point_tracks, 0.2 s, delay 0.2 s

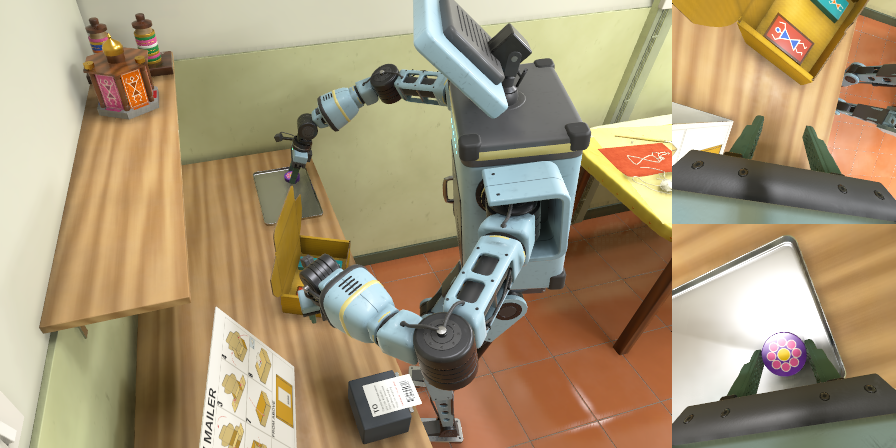R -161 -180 1793, -30 73 61, -11 -66 74, 57. L -22 218 1173, 3 53 84, 97 -22 10, 55. Base. Camera 1095, 0 -74 -67
0: (299.7, 147.0, 1.720)
1: (291.7, 180.2, 1.764)
2: (290.8, 167.9, 1.821)
10: (323.2, 293.1, 1.071)
11: (341.0, 310.0, 1.176)
12: (310.5, 317.4, 1.169)
base: (0.000, 0.000, 0.000)

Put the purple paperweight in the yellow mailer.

0: (299.8, 139.8, 1.694)
1: (291.8, 173.5, 1.740)
2: (290.8, 161.6, 1.795)
